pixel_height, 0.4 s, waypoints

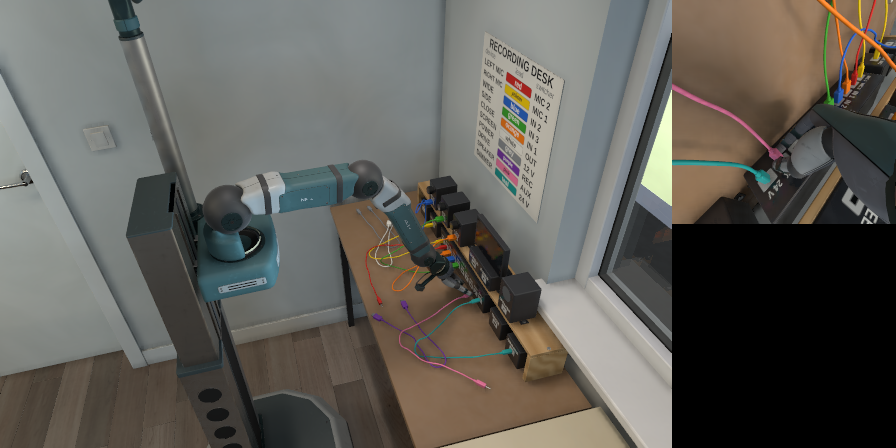R 312 1178 1145, 70 60 -39, 7 48 87, 0, tips 9 35 124, 16 56 126, 6 44 67. Base. Camera 1219, -5 60 80, 100 9 0

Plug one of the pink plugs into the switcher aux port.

R466291043500500500499t504507499i501495498m500500500 B499500500
